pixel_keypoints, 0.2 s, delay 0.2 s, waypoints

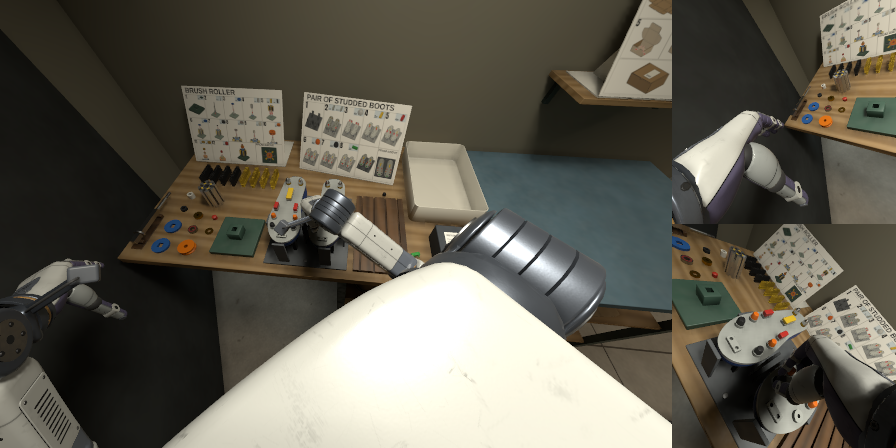R -68 5 656, -3 54 84, -39 -78 49, 1, tips 16 35 125, 16 58 125, 7 45 62, -10 43 56, -22 42 51. L -437 125 425, -5 41 91, 69 67 -27, 96, tips 15 12 123, 21 -106 124, 4 -106 125, -13 -107 122, -28 -104 102. Base. Head -40 54. Camera 671, 0 -58 -81

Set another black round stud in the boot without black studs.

R474462498477502501476498494t500511497i502490497m500500501r500499500l501500500 L196577502284632499259564502 B500500500 E504500
